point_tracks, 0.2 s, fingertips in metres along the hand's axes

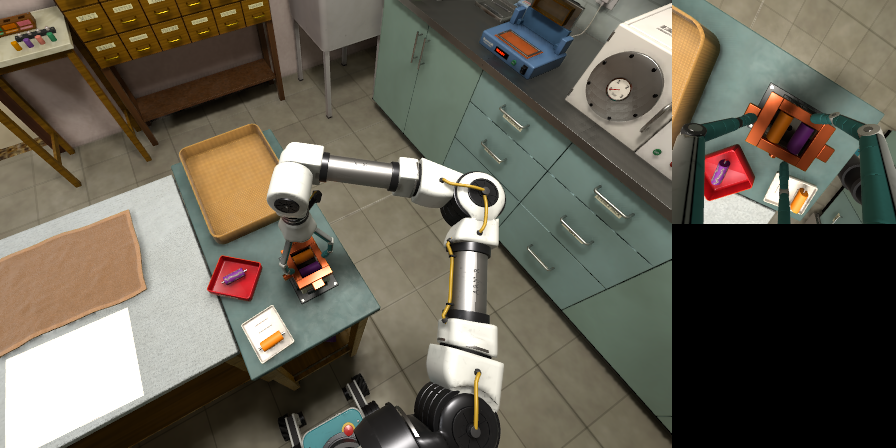R -86 80 872, 0 49 87, 48 76 -43, 93, tips 0 -53 200, 45 26 199, -46 27 200. Camera 894, 0 -50 -87
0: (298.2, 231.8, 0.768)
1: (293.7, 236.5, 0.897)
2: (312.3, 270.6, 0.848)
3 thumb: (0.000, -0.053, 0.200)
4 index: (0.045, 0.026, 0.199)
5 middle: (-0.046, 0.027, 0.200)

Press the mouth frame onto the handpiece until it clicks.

0: (299.5, 234.7, 0.764)
1: (295.3, 240.1, 0.892)
2: (313.0, 272.3, 0.845)
3 thumb: (0.000, -0.048, 0.200)
4 index: (0.039, 0.022, 0.199)
5 middle: (-0.040, 0.023, 0.200)
